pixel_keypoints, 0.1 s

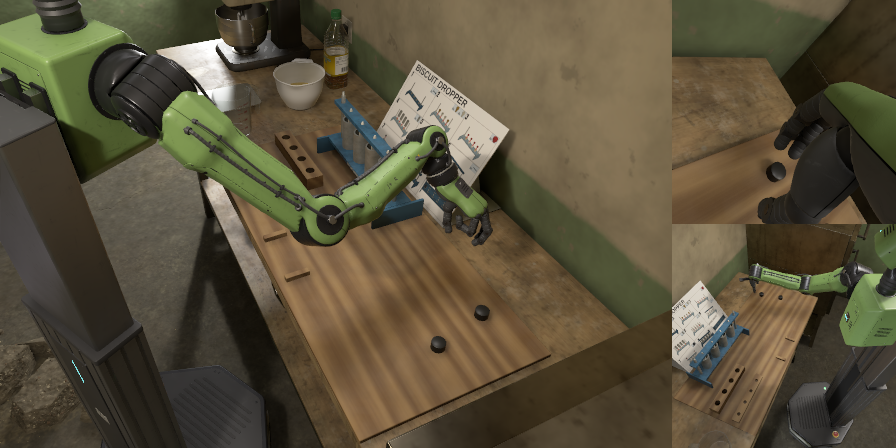R 275 19 1183, -2 79 62, 86 33 -40, 48, tips 15 16 124, 24 78 126, 6 78 126, -10 40 66. Base. Camera 969, 0 -75 -66

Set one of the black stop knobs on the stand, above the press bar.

R649479486621539486654559480t500500500i500499500m500499500r500500500 B500500500
